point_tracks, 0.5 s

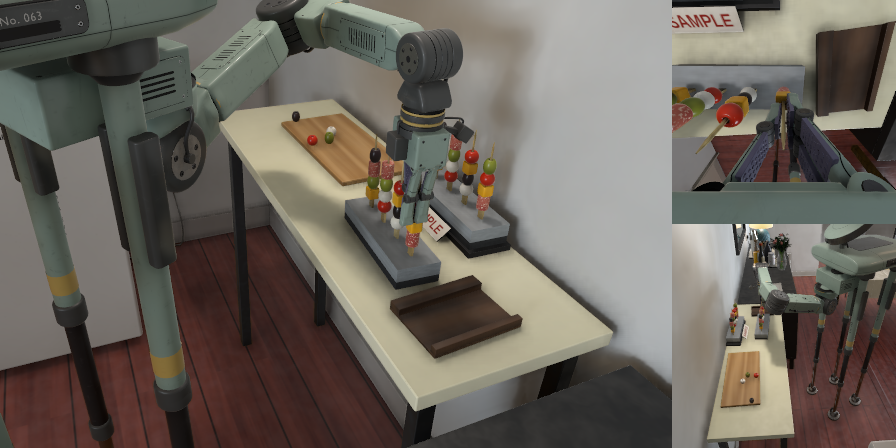R 119 -20 945, -3 85 53, 34 50 -79, 6. Base. Camera 598, 4 -85 -53
0: (418.5, 140.1, 0.881)
1: (406.9, 206.3, 0.955)
2: (414.3, 214.4, 0.934)
base: (0.000, 0.000, 0.000)

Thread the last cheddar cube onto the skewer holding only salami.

0: (397.9, 131.3, 0.870)
1: (386.1, 197.5, 0.947)
2: (395.8, 208.7, 0.918)
